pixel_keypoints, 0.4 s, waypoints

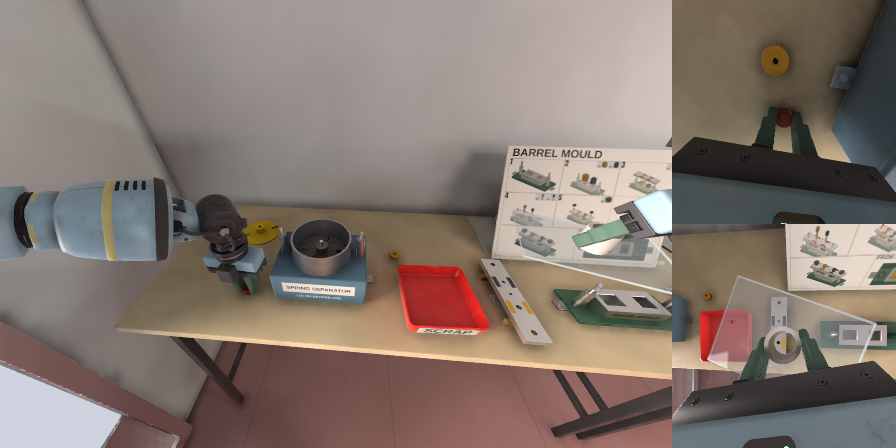R 431 23 369, -5 40 92, 99 -10 10, 41. L -213 153 537, 0 78 62, 99 10 -12, 20. Base. Head 2 39. Camera 469, 0 -78 -63

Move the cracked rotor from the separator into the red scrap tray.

R866465498745521500773516497 L397542503422596501401592504 B500500500
